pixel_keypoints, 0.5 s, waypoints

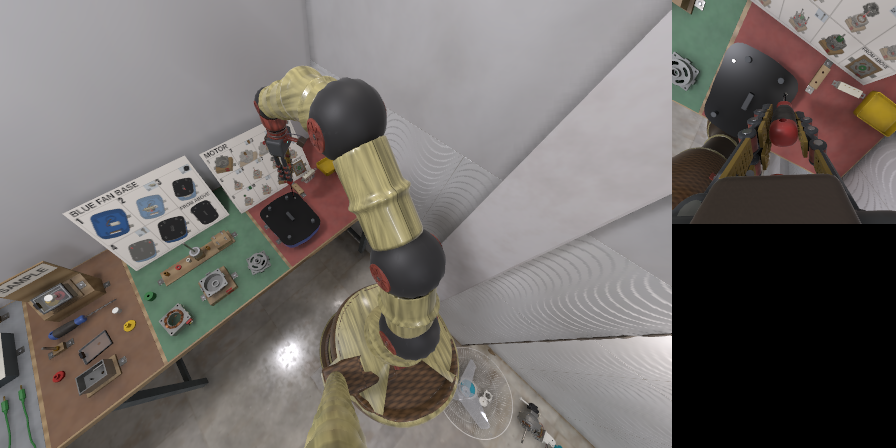R -185 -200 867, 0 50 87, 24 -84 48, 30. Camera 1704, 0 -50 -87

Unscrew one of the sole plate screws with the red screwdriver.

R443385499447422513453422486
